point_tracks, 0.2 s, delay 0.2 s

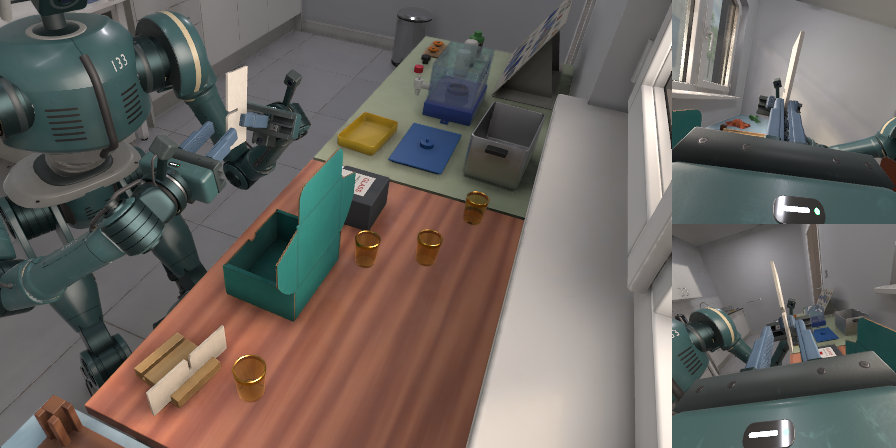R -182 -140 806, 40 -69 60, 92 29 -28, 32. L -155 -173 855, -32 17 -93, -93 -27 27, 3. Base. Camera 733, 5 -77 -63
0: (172.1, 182.6, 0.733)
1: (203.6, 129.1, 0.813)
2: (232.1, 137.1, 0.798)
10: (272.2, 119.9, 0.967)
11: (234.9, 116.9, 0.858)
12: (247.2, 119.9, 0.852)
base: (0.000, 0.000, 0.000)

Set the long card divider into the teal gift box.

0: (150.5, 211.1, 0.698)
1: (190.4, 165.6, 0.794)
2: (218.8, 175.3, 0.779)
10: (285.3, 112.6, 0.993)
11: (261.0, 123.0, 0.884)
12: (272.2, 125.9, 0.882)
